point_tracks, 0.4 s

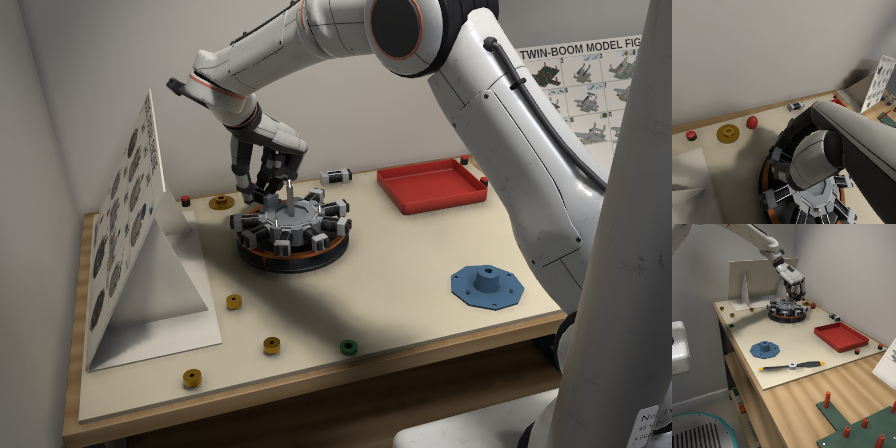R -148 -63 1143, -16 81 57, 59 -38 71, 19, tips 21 47 176, 33 87 177, 9 87 178, -14 61 79, -31 59 72. Base. Camera 628, -2 -86 -52
0: (261.7, 132.4, 1.074)
1: (248.9, 193.0, 1.129)
2: (263.1, 185.8, 1.156)
3: (0.021, 0.047, 0.176)
4: (0.033, 0.087, 0.177)
5: (0.009, 0.087, 0.178)
6: (-0.014, 0.061, 0.079)
7: (-0.031, 0.059, 0.072)
base: (0.000, 0.000, 0.000)

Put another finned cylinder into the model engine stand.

0: (260.6, 134.7, 1.076)
1: (251.0, 193.5, 1.136)
2: (259.8, 189.2, 1.153)
3: (0.023, 0.070, 0.168)
4: (0.031, 0.074, 0.173)
5: (0.008, 0.077, 0.174)
6: (-0.015, 0.061, 0.079)
7: (-0.030, 0.059, 0.072)
